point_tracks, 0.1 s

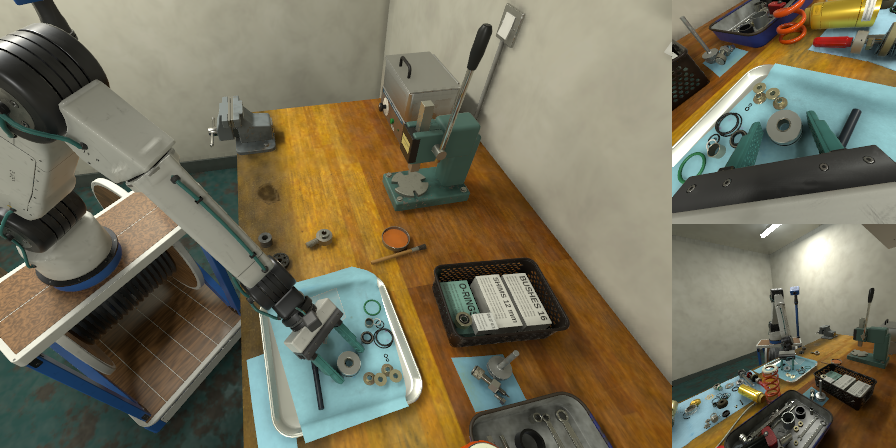R 23 273 672, 68 73 12, -58 63 -52, 62. Camera 1557, 0 -65 -76
0: (304.8, 318.8, 0.658)
1: (357.9, 344.2, 0.694)
2: (334.6, 378.8, 0.651)

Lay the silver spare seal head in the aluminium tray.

0: (303.3, 315.8, 0.652)
1: (356.9, 341.5, 0.687)
2: (333.3, 376.3, 0.645)
